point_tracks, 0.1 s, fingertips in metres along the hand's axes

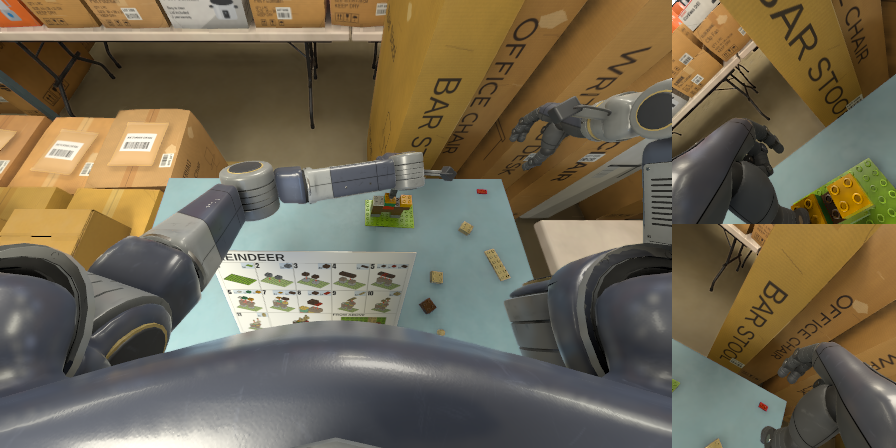R 398 -157 512, 0 40 91, 7 -91 40, 60, tips 15 9 124, 24 84 125, 6 85 126, -10 40 66, -21 39 60. L 165 -123 714, 1 41 91, -7 91 -40, 48, tips 15 -3 124, 15 -89 125, 6 -43 74, -10 -41 66, -21 -39 59. Base. Head 0 66. Camera 1508, 0 -41 -91
0: (574.2, 99.6, 0.402)
1: (527.4, 164.3, 0.496)
2: (518.2, 134.4, 0.528)
3 thumb: (0.015, 0.009, 0.124)
4 index: (0.024, 0.084, 0.125)
5 middle: (0.006, 0.085, 0.126)
6 ring: (-0.010, 0.040, 0.066)
7 little: (-0.021, 0.039, 0.060)
10: (400.3, 154.2, 0.604)
11: (390.9, 191.1, 0.700)
12: (390.4, 171.8, 0.728)
13 thumb: (0.015, -0.003, 0.124)
14 index: (0.015, -0.089, 0.125)
15 middle: (0.006, -0.043, 0.074)
16 ring: (-0.010, -0.041, 0.066)
17 little: (-0.021, -0.039, 0.059)
base: (0.000, 0.000, 0.000)
head: (0.000, 1.152)

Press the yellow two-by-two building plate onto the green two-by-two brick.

0: (573.8, 99.5, 0.403)
1: (527.3, 164.2, 0.496)
2: (518.1, 134.4, 0.529)
5 middle: (0.006, 0.085, 0.125)
6 ring: (-0.010, 0.041, 0.066)
7 little: (-0.021, 0.040, 0.059)
10: (397.6, 159.2, 0.617)
11: (388.5, 194.7, 0.713)
12: (388.1, 175.8, 0.740)
13 thumb: (0.015, -0.004, 0.124)
17 little: (-0.021, -0.039, 0.060)
